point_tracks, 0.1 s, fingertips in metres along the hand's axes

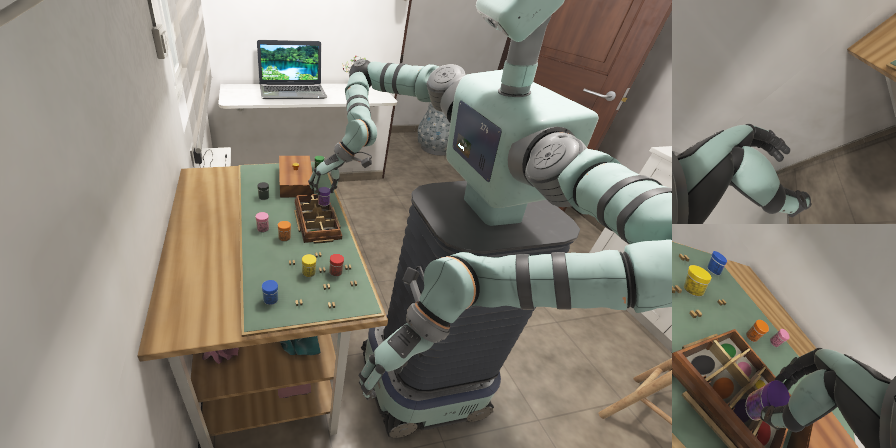R -35 -103 1115, -9 79 61, -96 9 -26, 31, tips 14 17 105, 20 60 106, 6 61 105. L 77 248 591, -6 79 61, 79 -33 51, 50, tips 12 -8 104, 20 -70 105, 5 -70 105. Base. Camera 695, 6 -80 -60
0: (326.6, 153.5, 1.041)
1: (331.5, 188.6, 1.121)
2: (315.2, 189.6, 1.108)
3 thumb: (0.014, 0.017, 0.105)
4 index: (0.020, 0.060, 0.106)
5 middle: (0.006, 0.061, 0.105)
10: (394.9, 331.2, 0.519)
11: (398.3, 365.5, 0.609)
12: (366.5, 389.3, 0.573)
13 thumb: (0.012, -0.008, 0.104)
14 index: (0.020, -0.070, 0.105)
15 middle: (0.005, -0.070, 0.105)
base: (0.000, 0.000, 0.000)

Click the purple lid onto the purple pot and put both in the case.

0: (325.9, 157.1, 1.048)
1: (328.5, 191.9, 1.126)
2: (317.2, 192.6, 1.117)
3 thumb: (0.014, 0.028, 0.102)
4 index: (0.019, 0.054, 0.104)
5 middle: (0.006, 0.056, 0.104)
10: (395.0, 331.2, 0.519)
11: (398.4, 365.4, 0.610)
12: (366.5, 389.4, 0.573)
14 index: (0.020, -0.071, 0.105)
15 middle: (0.005, -0.071, 0.105)
